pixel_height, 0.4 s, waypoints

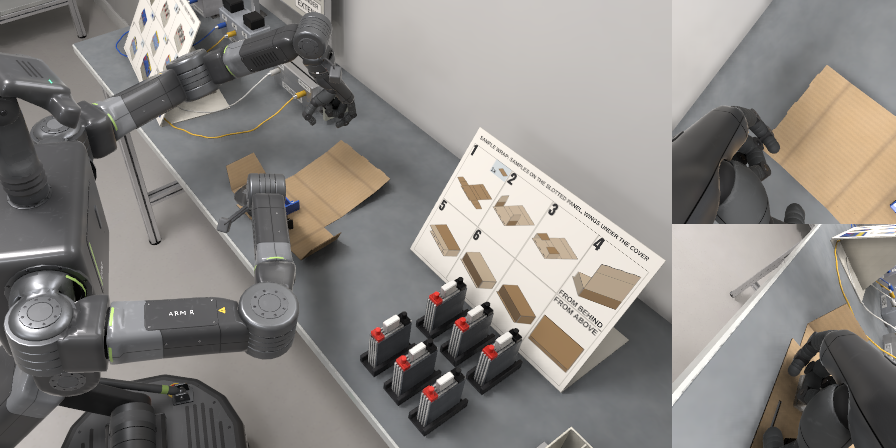R -174 1051 1012, 20 96 17, -62 -1 78, 35, tips 15 12 111, 15 82 112, 6 44 74, -10 40 66, -22 39 59. L -27 902 1163, -37 92 -16, -84 -40 -36, 34, tips 15 -12 111, 15 -80 112, 6 -43 75, -10 -41 66, -21 -40 59. Base. Camera 1055, 0 72 69, 100 0 0

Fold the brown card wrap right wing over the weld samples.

R256221009499500500517t502488512i501515514m500500500r500500500l500500500 L318126149499510497513t499509512i500490513m500499500r500500499l500500500 B500501500
